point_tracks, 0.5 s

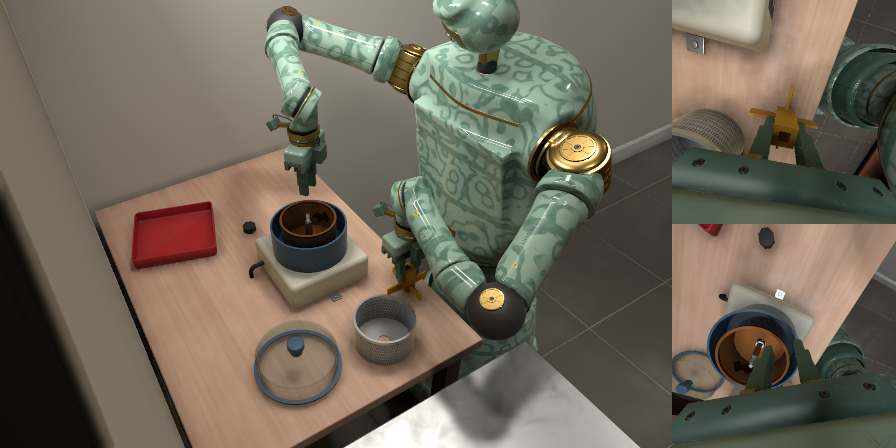R -64 -87 1251, 3 76 65, 39 -61 69, 28. L 157 107 1220, 3 76 65, 85 -36 38, 27. Base. Camera 1695, -3 -76 -65
0: (303.3, 138.9, 1.173)
1: (302.2, 190.6, 1.234)
2: (311.2, 178.6, 1.268)
10: (409.3, 230.9, 1.141)
11: (414.8, 267.5, 1.228)
12: (397.4, 275.9, 1.211)
base: (0.000, 0.000, 0.000)

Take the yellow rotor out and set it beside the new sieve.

0: (316.0, 140.4, 1.161)
1: (314.0, 192.4, 1.223)
2: (324.1, 180.6, 1.255)
10: (408.8, 238.1, 1.153)
11: (409.2, 276.3, 1.235)
12: (401.8, 279.9, 1.228)
